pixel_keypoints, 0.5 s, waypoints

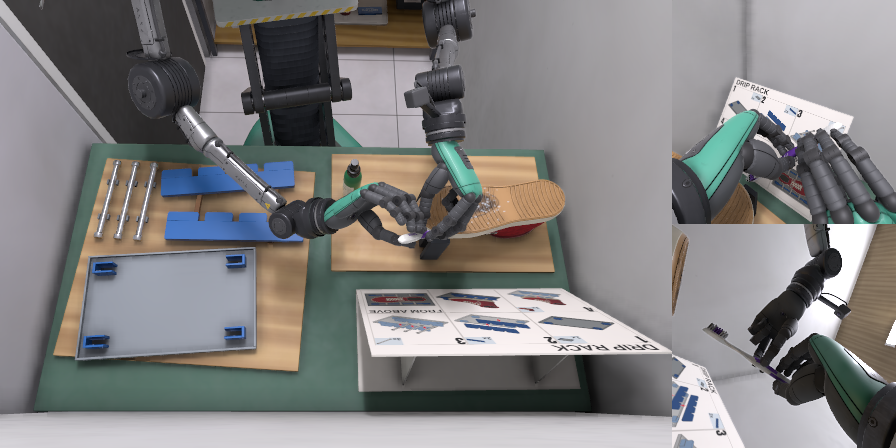R 116 13 690, 71 56 -42, 45 -83 -34, 12, tips 15 32 124, 21 57 126, 4 60 125, -12 59 122, -28 63 110. L 147 9 714, -42 84 35, -74 -54 41, 6, tips 15 -32 125, 23 -53 126, 7 -52 125, -10 -43 56, -22 -42 51. Base. Camera 911, 3 -36 -93

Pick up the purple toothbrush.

R518449498572522497581501500t500503500i500495500m500495500r500491500l500488500 L632406500587502498597512502t503474491i497512495m498512493r500500500l501501500 B500500500
